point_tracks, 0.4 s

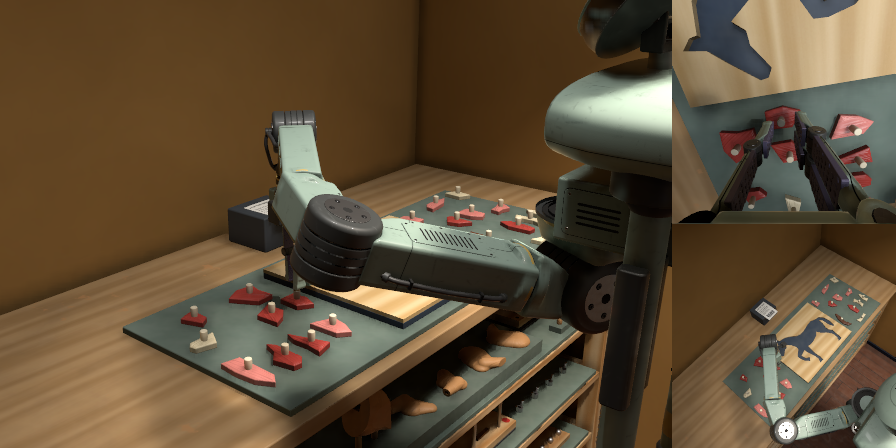R -65 84 1362, 1 94 34, 64 25 -72, 26. Base. Camera 617, 0 -94 -34
0: (295.1, 205.2, 1.321)
1: (288.9, 268.1, 1.378)
2: (305.4, 276.2, 1.345)
base: (0.000, 0.000, 0.000)

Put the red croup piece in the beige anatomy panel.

0: (295.0, 207.2, 1.325)
1: (288.7, 269.9, 1.382)
2: (305.2, 278.0, 1.348)
